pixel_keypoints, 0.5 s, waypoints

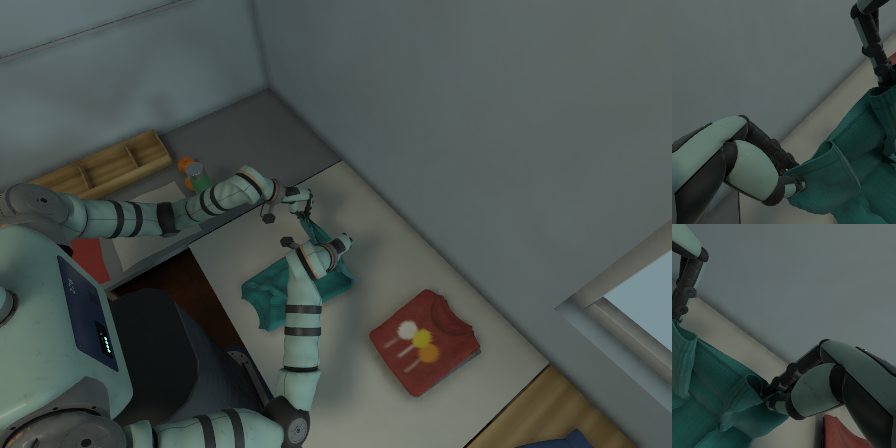R 4 68 907, -3 31 95, 79 -58 21, 0, tips 12 30 105, 21 37 104, 4 41 106. L -78 -28 976, 21 59 78, -85 50 -15, 1, tips 14 -23 104, 18 -37 104, 3 -36 104. Base. Camera 980, -3 -56 -83

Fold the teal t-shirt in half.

R476548483477566486484559485t502520493i495492497m500493497 L438457492450502493454498492t500484495i498510495m501503498 B500500500
